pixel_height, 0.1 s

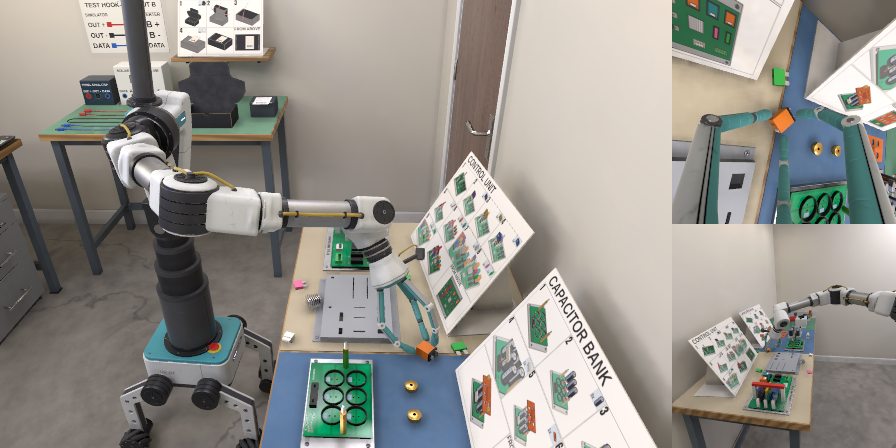R 172 769 805, 44 80 -42, -31 -30 -90, 43, tips 0 -28 199, 24 14 199, -25 14 200. Base. Camera 799, -1 51 86, 100 2 0

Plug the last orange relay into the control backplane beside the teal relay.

R425346022500500500499t500501500i500500500m500500500 B500500500
